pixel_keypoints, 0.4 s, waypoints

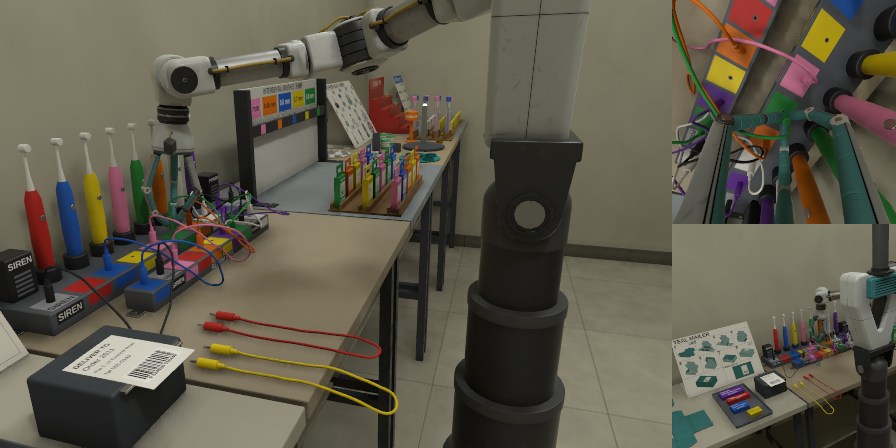R -339 -7 1080, -10 95 29, -95 -18 25, 7, tips 0 -8 197, 10 7 199, -7 5 198. Base. Camera 391, -1 -95 -31

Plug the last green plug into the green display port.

R334383494344471494330468496t500513496i480487491m518489492 B500500500
